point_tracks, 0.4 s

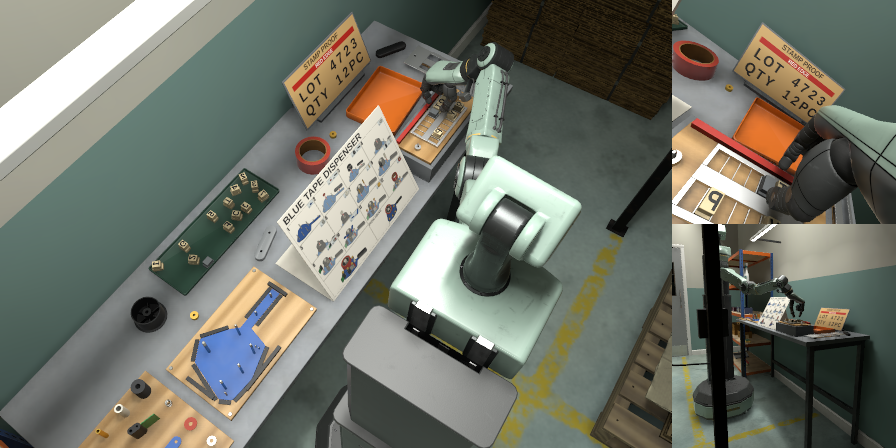R 285 -345 1703, 0 49 87, -77 -55 31, 14, tips 19 33 149, 20 80 150, 8 52 82, -13 49 74. Base. Camera 2296, -2 -50 -87
0: (441.5, 71.9, 1.598)
1: (440.1, 104.7, 1.698)
2: (430.1, 98.8, 1.709)
3: (0.019, 0.033, 0.149)
4: (0.020, 0.080, 0.150)
5: (0.008, 0.052, 0.082)
6: (-0.013, 0.049, 0.074)
base: (0.000, 0.000, 0.000)

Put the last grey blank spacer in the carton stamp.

0: (444.1, 45.0, 1.511)
1: (442.0, 81.2, 1.611)
2: (431.7, 75.0, 1.621)
3: (0.019, 0.032, 0.149)
4: (0.020, 0.079, 0.150)
5: (0.008, 0.050, 0.087)
6: (-0.013, 0.048, 0.080)
